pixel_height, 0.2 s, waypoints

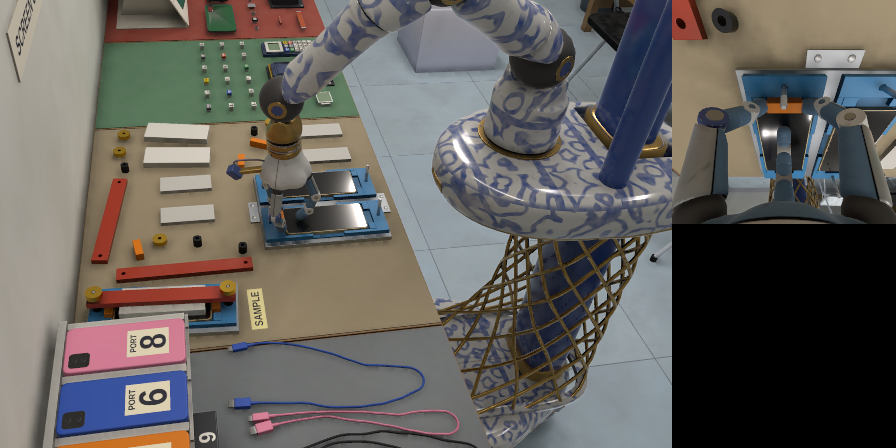R -32 857 994, 6 100 1, 32 -3 95, 38, tips 0 -29 147, 25 16 147, -19 11 145. Base. Camera 892, 4 66 75, 100 -7 0

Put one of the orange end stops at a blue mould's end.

R287215034500500500485t500502500i499498500m500500500 B500500500
